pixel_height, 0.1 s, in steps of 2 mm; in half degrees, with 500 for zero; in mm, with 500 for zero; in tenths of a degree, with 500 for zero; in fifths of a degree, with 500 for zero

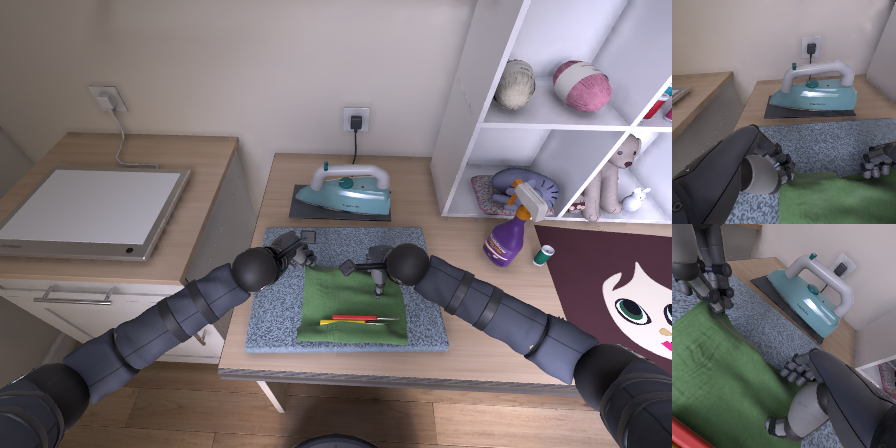R 92 668 384, -4 100 -9, -9 8 99, 59, tips 15 10 124, 21 84 125, 4 84 125, -13 85 122, -27 86 109. L -61 624 412, 49 87 12, 30 -3 -95, 0, tips 15 -41 125, 23 -52 126, 4 -48 125, -13 -47 122, -28 -49 109. Base. Head 0 50. Camera 1448, 0 77 64, 100 0 0

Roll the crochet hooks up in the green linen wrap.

R375280390500502501510t500494500i500506500m500506500r500505500l500502500 L309259412t501481492i498513495m500505497l500500500 B500500500 E500499
